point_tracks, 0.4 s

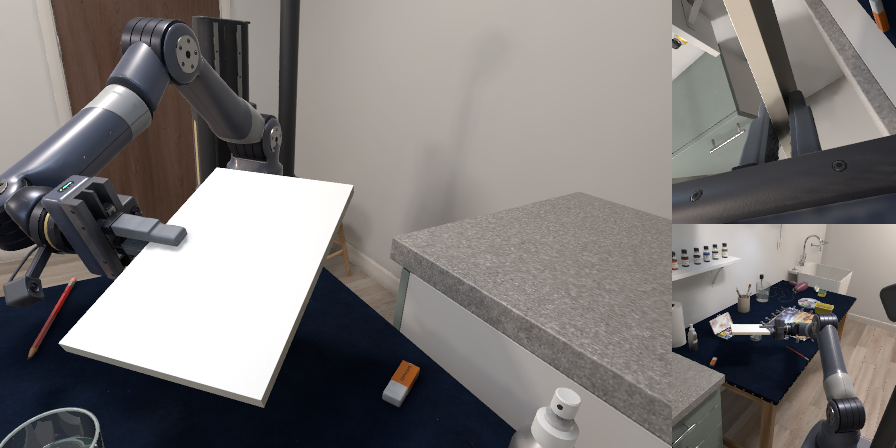R -167 20 411, 96 14 -24, 5 75 66, 12. Camera 1137, 8 -91 -40
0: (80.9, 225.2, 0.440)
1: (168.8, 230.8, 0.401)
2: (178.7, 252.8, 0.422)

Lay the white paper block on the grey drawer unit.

0: (125.3, 231.5, 0.437)
1: (229.8, 233.0, 0.422)
2: (231.8, 248.5, 0.432)
